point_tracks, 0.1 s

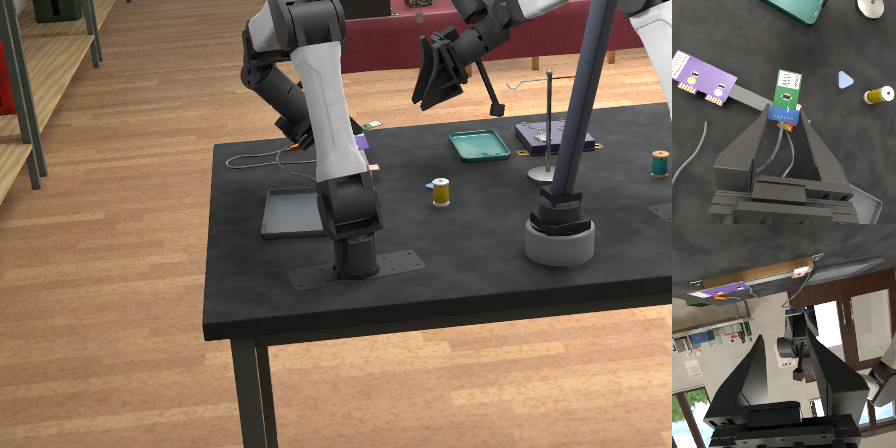R 158 -224 1855, -85 52 -1, 23 35 -91, 50. L 31 -177 1821, 68 58 46, 34 31 -89, 34. Camera 674, -7 -91 -40
0: (476.9, 66.8, 1.857)
1: (415.6, 96.4, 1.887)
2: (427.2, 105.5, 1.824)
10: (306.3, 82.0, 1.765)
11: (357.6, 128.1, 1.796)
12: (347.0, 121.2, 1.845)

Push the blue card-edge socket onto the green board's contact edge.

0: (482.6, 62.5, 1.855)
1: (421.2, 92.3, 1.886)
2: (433.0, 101.3, 1.822)
10: (299.8, 89.7, 1.734)
11: (348.9, 135.7, 1.780)
12: (337.5, 130.3, 1.817)
